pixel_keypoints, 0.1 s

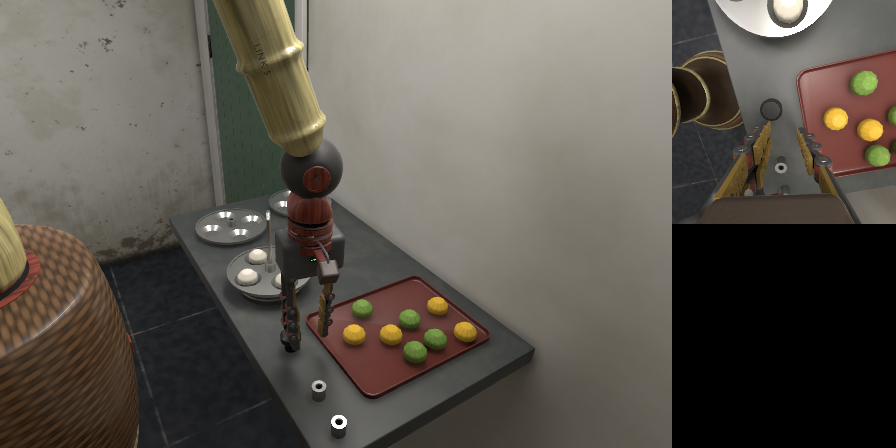R -45 167 713, -5 87 49, 92 -15 35, 38. Base. Camera 1323, 4 -87 -49

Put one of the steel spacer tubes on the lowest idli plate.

R482602439461701443497689441 B500500500
